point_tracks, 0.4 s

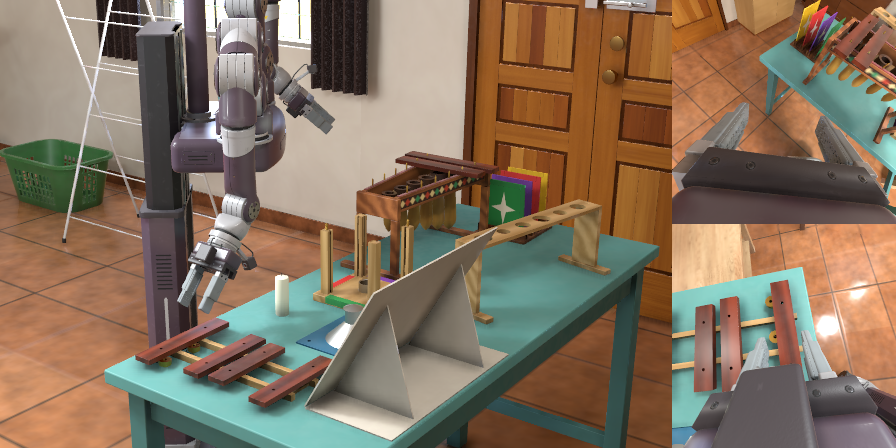R -287 161 2116, -40 88 -25, -80 -20 56, 48. L -23 -277 2877, 76 64 15, -6 29 -96, 94. Base. Camera 926, 0 -95 -32
0: (219.1, 249.3, 2.146)
1: (206.5, 305.8, 2.097)
2: (182.1, 297.6, 2.135)
10: (293.9, 94.7, 2.860)
11: (325.4, 127.2, 2.823)
12: (328.1, 119.1, 2.932)
base: (0.000, 0.000, 0.000)

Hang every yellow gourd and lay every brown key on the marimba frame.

0: (210.2, 270.1, 2.137)
1: (196.7, 327.3, 2.088)
2: (172.8, 318.5, 2.127)
10: (293.8, 94.6, 2.859)
11: (325.4, 127.1, 2.823)
12: (328.0, 119.1, 2.932)
